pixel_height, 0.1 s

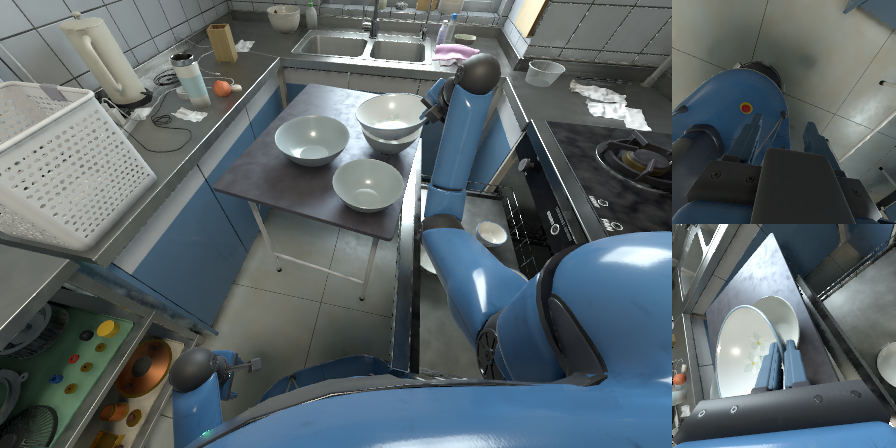R 258 369 657, -6 74 67, 75 48 -46, 10. L -266 751 61, 0 100 2, 0 -2 100, 60. Base. Head -15 53. Camera 878, 0 80 60, 100 0 0

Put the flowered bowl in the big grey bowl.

R407114511501496502490 L233377127500500500500 B500500500
